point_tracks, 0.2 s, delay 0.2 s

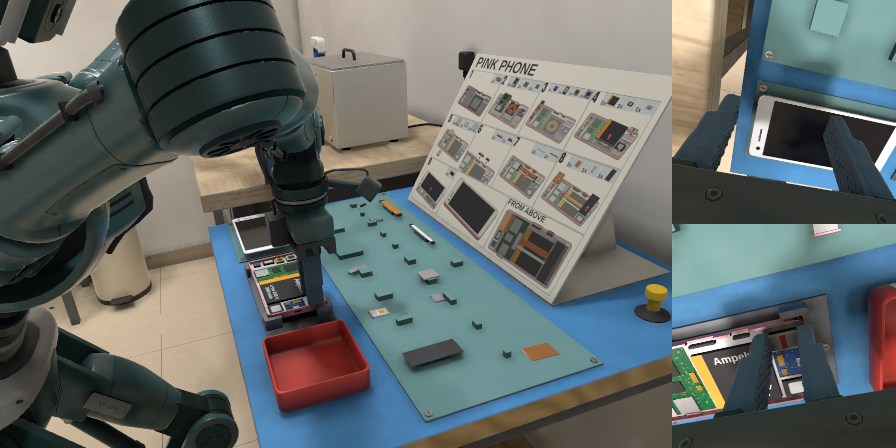R -32 85 669, 8 91 40, 31 36 -88, 21. L -115 -76 949, 9 91 41, 31 36 -88, 66. Base. Camera 376, -9 -91 -40
0: (300.8, 203.2, 0.621)
1: (306.7, 281.0, 0.687)
2: (315.0, 295.9, 0.651)
10: (263.6, 118.0, 0.900)
11: (277.8, 189.3, 0.911)
12: (268.5, 175.6, 0.987)
base: (0.000, 0.000, 0.000)

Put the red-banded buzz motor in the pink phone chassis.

0: (300.8, 203.1, 0.621)
1: (305.2, 278.5, 0.694)
2: (316.6, 298.7, 0.644)
